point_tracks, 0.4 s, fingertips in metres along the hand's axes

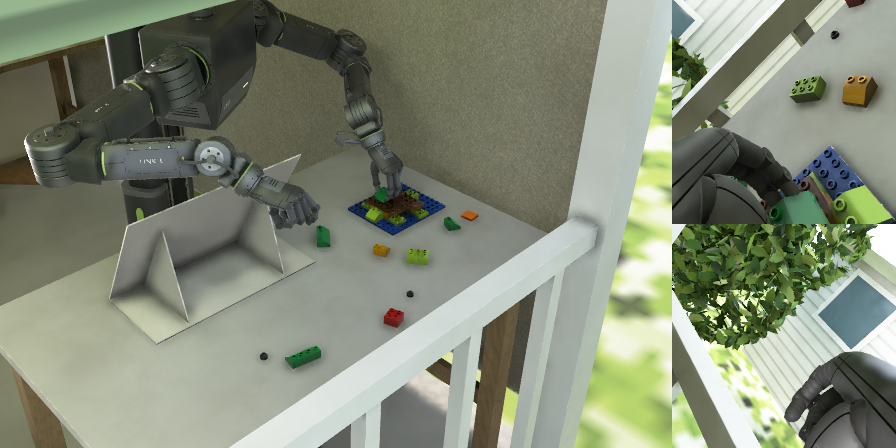R -65 6 1464, 33 84 44, 91 -15 -39, 15, tips 14 20 91, 14 59 91, 5 37 62, -8 34 55, -17 33 50. L 119 -79 1969, 2 84 54, -66 -39 64, 26, tips 13 -20 104, 20 -58 105, 5 -58 105, -9 -36 47, -18 -35 43. Base. Camera 1077, 0 -84 -55
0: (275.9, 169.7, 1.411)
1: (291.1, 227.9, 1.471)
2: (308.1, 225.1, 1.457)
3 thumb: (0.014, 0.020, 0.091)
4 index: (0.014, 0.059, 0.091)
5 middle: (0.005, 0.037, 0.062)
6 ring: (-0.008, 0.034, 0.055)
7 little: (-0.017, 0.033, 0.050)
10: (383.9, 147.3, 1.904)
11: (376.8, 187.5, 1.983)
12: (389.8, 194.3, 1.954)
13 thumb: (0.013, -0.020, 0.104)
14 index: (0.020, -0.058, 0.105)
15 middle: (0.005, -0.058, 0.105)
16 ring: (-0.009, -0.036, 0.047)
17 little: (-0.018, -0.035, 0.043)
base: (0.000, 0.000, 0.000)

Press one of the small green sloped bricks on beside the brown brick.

0: (276.0, 169.6, 1.412)
1: (291.1, 227.9, 1.471)
2: (308.2, 225.0, 1.457)
10: (383.5, 152.2, 1.912)
11: (378.6, 193.3, 1.986)
12: (387.3, 197.9, 1.966)
13 thumb: (0.015, -0.048, 0.094)
14 index: (0.018, -0.043, 0.101)
15 middle: (0.004, -0.044, 0.099)
